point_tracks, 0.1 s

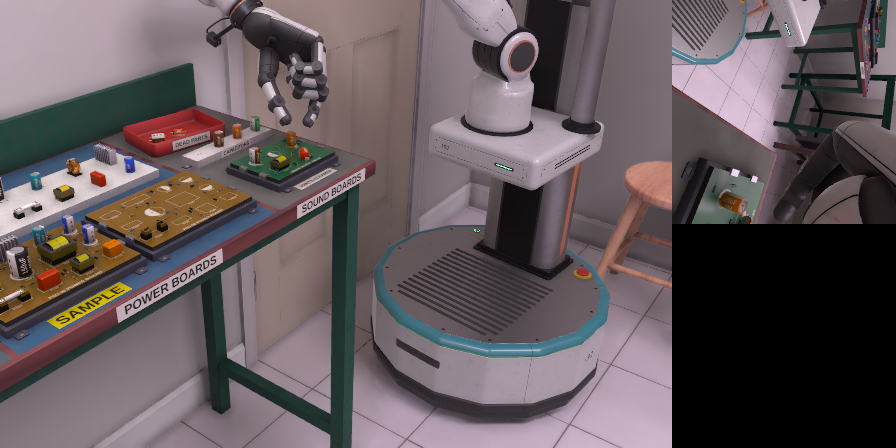R -68 -190 1322, 11 94 -33, 94 1 35, 7, tips 21 45 176, 22 86 178, 9 62 104, -14 57 93, -30 56 84. Camera 1377, 1 -88 -48
0: (289.9, 56.1, 1.362)
1: (288.6, 114.6, 1.318)
2: (303.5, 115.6, 1.327)
3: (0.021, 0.045, 0.176)
4: (0.022, 0.086, 0.178)
5: (0.009, 0.062, 0.104)
6: (-0.014, 0.057, 0.093)
7: (-0.030, 0.056, 0.084)

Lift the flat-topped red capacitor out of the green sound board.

0: (292.4, 66.7, 1.364)
1: (292.4, 121.5, 1.307)
2: (308.5, 121.6, 1.315)
3: (0.021, 0.043, 0.177)
4: (0.022, 0.088, 0.178)
5: (0.009, 0.062, 0.105)
6: (-0.013, 0.057, 0.094)
7: (-0.029, 0.056, 0.084)
